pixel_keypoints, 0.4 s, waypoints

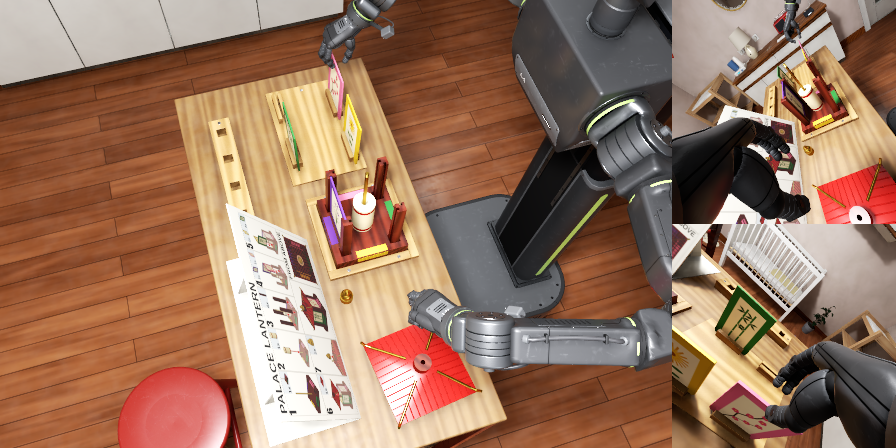R 5 -383 1422, -1 44 90, -96 25 -13, 20, tips 13 23 105, 20 55 106, 5 56 105, -8 33 56, -18 33 50. L 165 164 1048, -1 44 90, 61 71 -34, 49, tips 13 -8 104, 20 -71 106, 5 -70 105, -8 -34 56, -18 -33 50. Base. Camera 1296, 1 -44 -90

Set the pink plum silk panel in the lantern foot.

R501198508509251508490257508t500500499i500501500m500499500r500500500l499500499 L605606500608665499580616501t500500500i500500500m500501500r500500500l500500500 B500500500
